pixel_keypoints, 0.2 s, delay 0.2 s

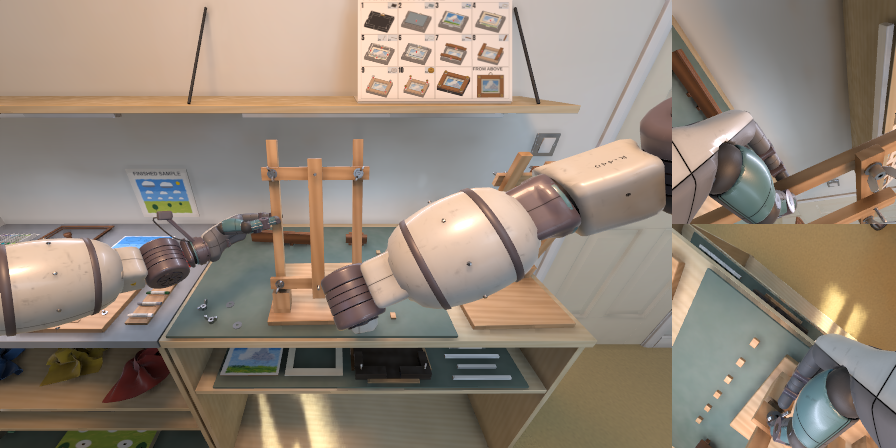R 55 161 664, -2 -27 96, 12 96 27, 4, tips 21 41 153, 24 76 155, 9 54 93. L -154 -11 669, 98 -20 -5, 0 25 -97, 1, tips 22 -44 153, 24 -74 155, 9 -56 78. Base. Head 0 30. Camera 1444, 0 -87 -50

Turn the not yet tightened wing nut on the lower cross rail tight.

R527636518521588517522597514t500500500i500500500m500500500 L391506500436493506438491495t498477491i504522492m500500500 B500500500
